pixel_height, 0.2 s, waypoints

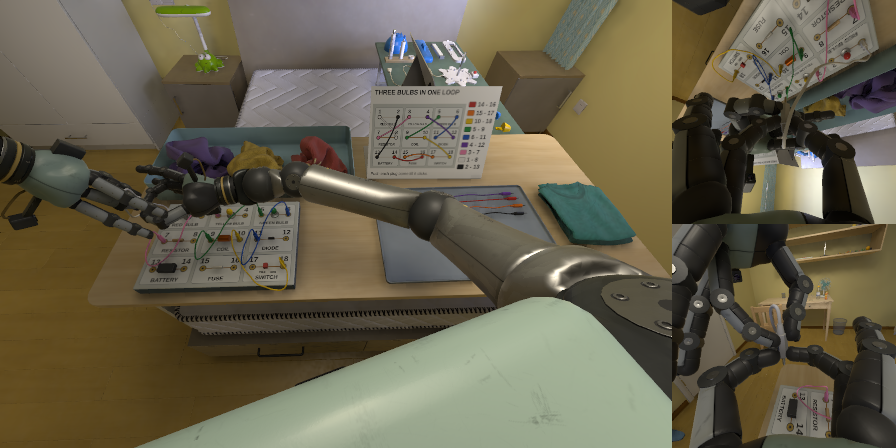R -381 398 331, -97 -1 -25, -25 1 97, 5, tips 0 -13 129, 23 82 143, 0 10 130, -23 92 138. L -380 373 328, 35 86 36, -71 0 71, 5, tips 0 13 144, 23 -84 143, 0 -9 146, -23 -83 142. Base. Head -19 54. Camera 684, 0 81 58, 100 0 0

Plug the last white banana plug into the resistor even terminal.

R142204287501500500502t500499500i500500500m500501500r500499501 L133197312500501499495t500484492i500502501m500526485r500506502 B500499501 E500500
